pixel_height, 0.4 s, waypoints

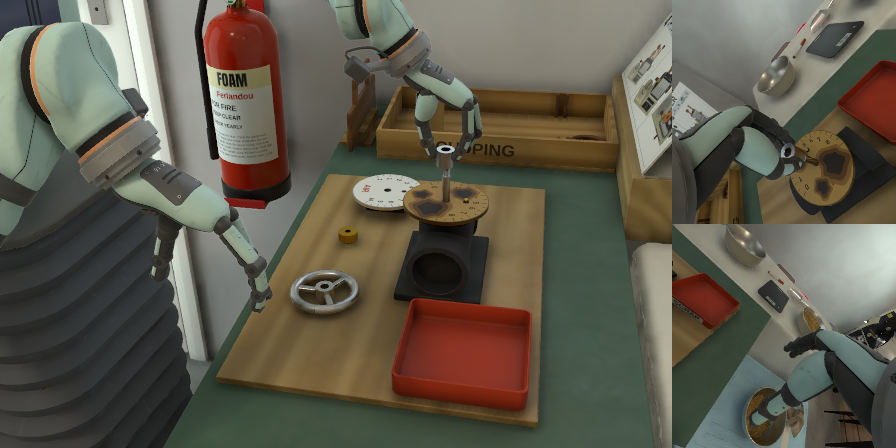R -125 363 526, 0 100 0, 93 0 -38, 81, tips 13 -10 103, 18 89 104, 3 90 105. L 119 409 858, 0 100 0, -97 0 24, 15, tips 13 -23 104, 18 -51 105, 3 -50 106. Base. Camera 599, -2 51 86, 100 5 0

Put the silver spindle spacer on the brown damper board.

R207281236 L409130214500500501485t500489497i499506498m500504498
